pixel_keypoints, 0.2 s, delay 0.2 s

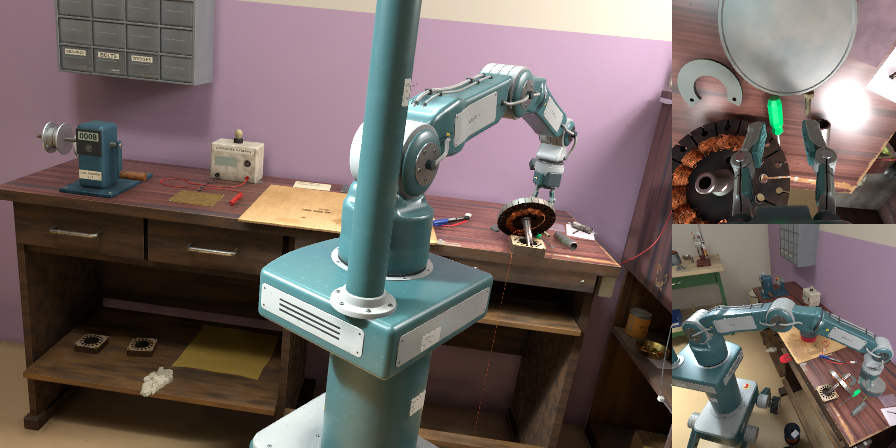R 521 -36 1476, -9 95 31, 99 6 12, 30. Base. Camera 435, 9 -95 -31

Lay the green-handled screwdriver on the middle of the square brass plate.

R710413501 B500500500
